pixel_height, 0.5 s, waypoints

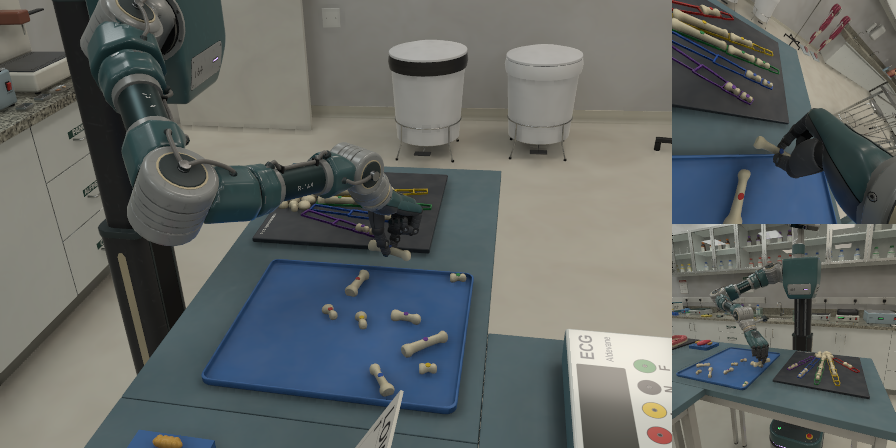R 59 628 1087, -1 100 0, 67 0 74, 0, tips 15 35 124, 16 55 126, 7 44 64, -10 41 57, -22 41 52. Base. Camera 687, -3 47 88, 100 6 0

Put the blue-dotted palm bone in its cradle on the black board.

R353211061501484500500t501510497i502490496m500500499r499502499l500500499 B500500500
